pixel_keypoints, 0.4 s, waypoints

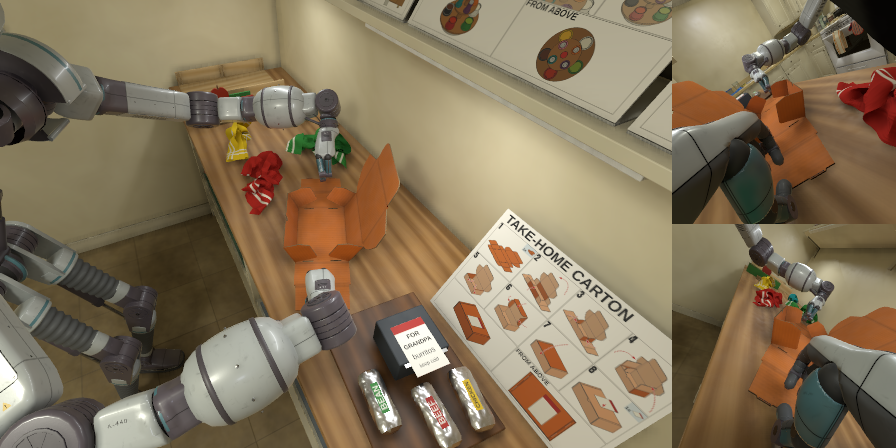R -44 200 909, -3 55 83, -4 -83 55, 12, tips 24 35 133, 26 82 136, 8 54 93. L -43 -161 1270, 0 84 54, -5 -54 84, 13, tips 24 -35 133, 26 -82 135, 9 -54 93. Base. Camera 1659, 2 -71 -70

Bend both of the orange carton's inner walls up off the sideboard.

R481590504481631501481609505t500499500i500500500m500500500 L486382507487427510487435503t500501500i500500500m500500500 B500500500
